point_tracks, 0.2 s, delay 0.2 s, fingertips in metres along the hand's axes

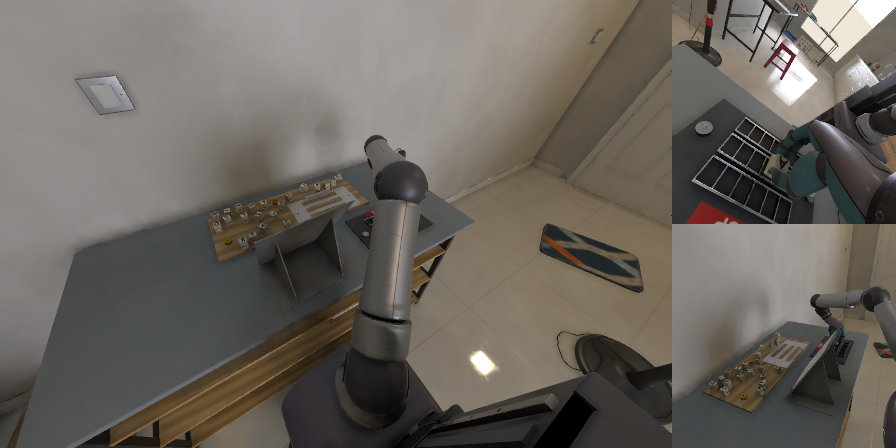R 203 -44 823, 0 71 70, 51 60 -61, 17, tips 15 31 124, 24 63 125, 6 63 125, -11 42 56, -22 42 51. Base. Head -31 44. Camera 1371, 0 -71 -70
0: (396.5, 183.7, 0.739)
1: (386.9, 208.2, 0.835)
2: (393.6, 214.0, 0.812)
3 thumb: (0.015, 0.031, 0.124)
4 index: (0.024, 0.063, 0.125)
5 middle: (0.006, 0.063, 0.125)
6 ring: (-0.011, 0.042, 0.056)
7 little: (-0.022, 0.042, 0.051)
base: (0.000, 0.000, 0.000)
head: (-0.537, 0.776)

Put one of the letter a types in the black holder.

0: (395.9, 184.2, 0.740)
1: (387.6, 209.7, 0.831)
2: (391.7, 213.3, 0.817)
3 thumb: (0.016, 0.043, 0.121)
4 index: (0.022, 0.057, 0.124)
5 middle: (0.006, 0.057, 0.123)
6 ring: (-0.010, 0.042, 0.056)
